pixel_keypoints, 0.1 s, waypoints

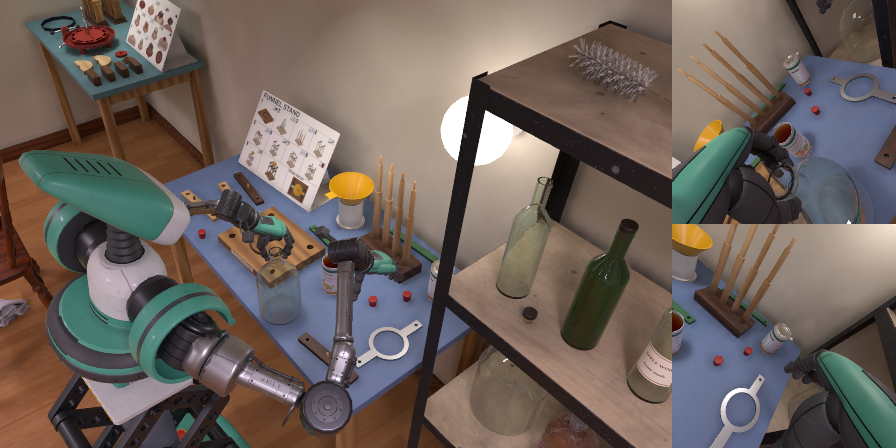R 87 149 1418, -1 75 66, 73 -44 51, 96, tips 15 -12 123, 21 106 124, 4 106 125, -13 107 122, -28 104 102. L -163 84 1565, 0 75 66, -92 25 -29, 31, tips 14 -24 124, 24 -70 125, 5 -70 125, -10 -40 61, -21 -40 55. Base. Camera 2045, 1 -75 -66

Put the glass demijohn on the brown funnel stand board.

R537536500 L436494499433546501445541498t505464486i497520494m500519493r500499497l500500498 B500500500
